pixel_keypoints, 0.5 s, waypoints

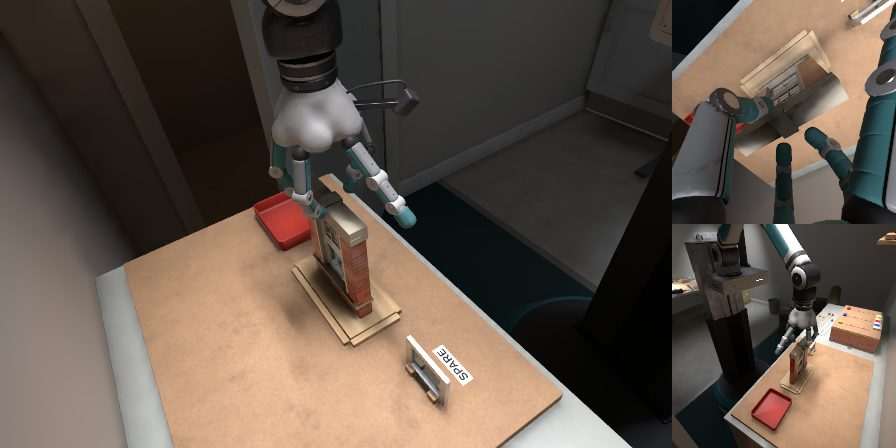R -9 -40 538, 12 73 67, -85 42 -31, 45, tips 0 -30 147, 113 -37 129, 18 25 147, -18 25 147, -113 -36 129. Camera 551, -11 -73 -67

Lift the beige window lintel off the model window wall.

R480345524504460512481476529t500512500i500500500m493491500r505493500l500500500
